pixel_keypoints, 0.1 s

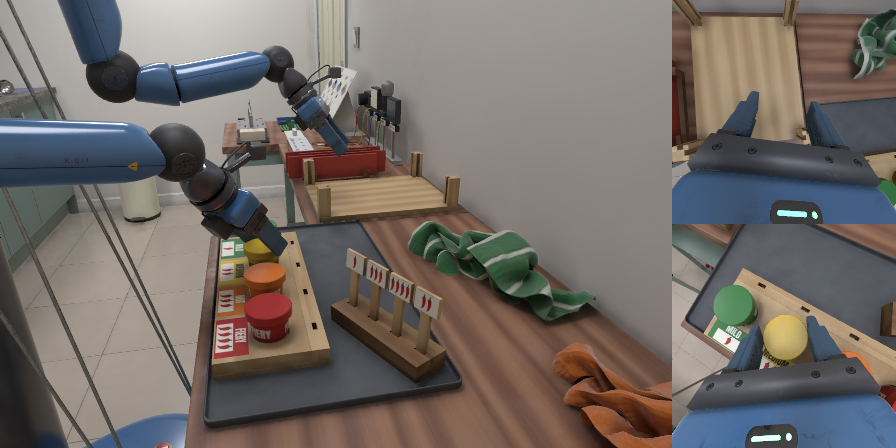R -121 27 763, 39 54 75, 78 23 -58, 61. L 12 -180 1045, 63 73 27, -5 39 -92, 67. Base. Camera 400, -1 -92 -39

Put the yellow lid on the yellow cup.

R385460500408513506447534494 L471318500 B500500500
